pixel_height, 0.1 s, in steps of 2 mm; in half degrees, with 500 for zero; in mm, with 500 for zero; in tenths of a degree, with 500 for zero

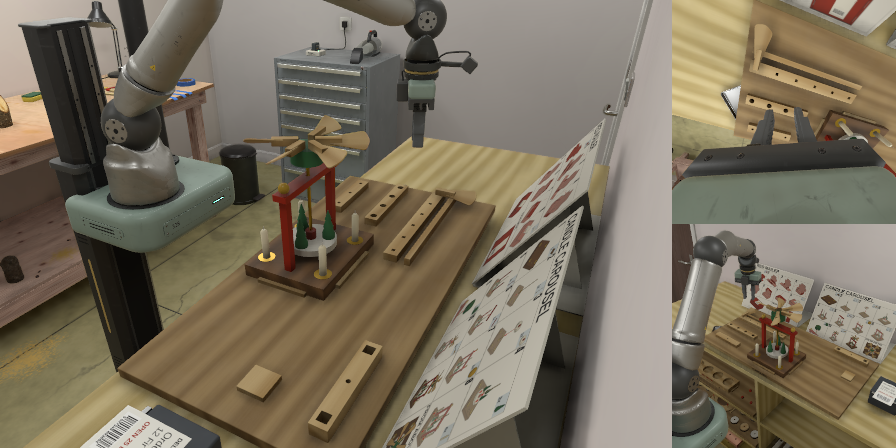R 160 331 960, 1 100 2, -10 2 -99, 28. Base. Camera 1381, -1 48 88, 100 1 0

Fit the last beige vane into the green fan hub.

R427145512500518500500 B500500500
